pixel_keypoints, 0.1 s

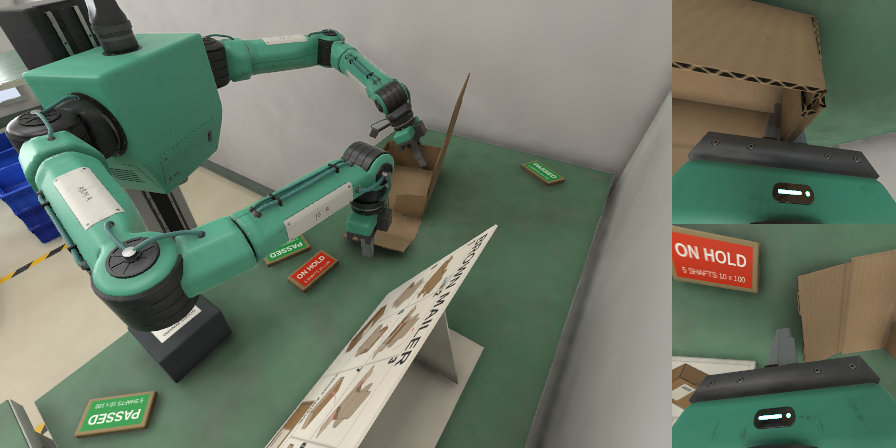R 69 55 717, 8 75 66, 39 -63 67, 0. L 260 -188 993, 53 76 39, 40 -62 67, 9. Base. Camera 1339, -7 -75 -66

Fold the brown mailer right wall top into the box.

R532473502531543502534533502 L567363517585412514584417520 B500500500
